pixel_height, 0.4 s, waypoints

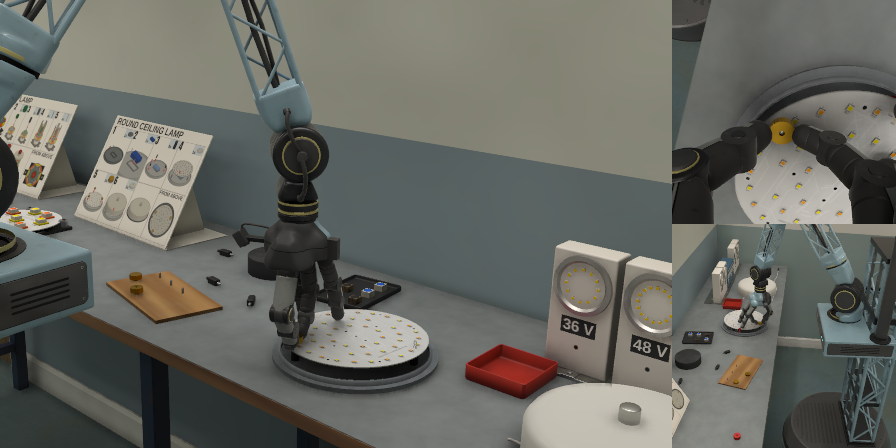R -47 510 1218, 0 100 0, 34 0 94, 17, tips 0 -23 176, 30 100 174, 0 17 177, -30 100 174. Camera 570, 1 27 96, 100 -2 0

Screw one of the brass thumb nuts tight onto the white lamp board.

R296328060500607500486t500512496i500495502m500486495r500495502
